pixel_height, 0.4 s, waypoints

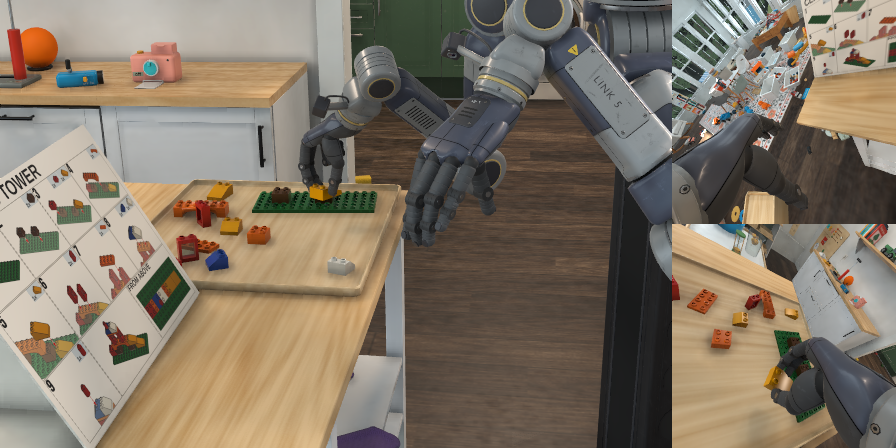R -40 538 1602, -1 100 0, -72 0 70, 25, tips 15 27 124, 24 67 126, 6 67 125, -10 43 56, -22 42 51. L 114 385 1020, 0 100 0, 78 1 62, 96, tips 15 12 123, 21 -106 124, 4 -106 125, -13 -107 122, -28 -104 102. Base. Camera 617, -1 36 93, 100 4 0

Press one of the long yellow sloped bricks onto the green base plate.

R336178073500554499485t505537483i496478492m500480492r500500500l500500500 L450217232
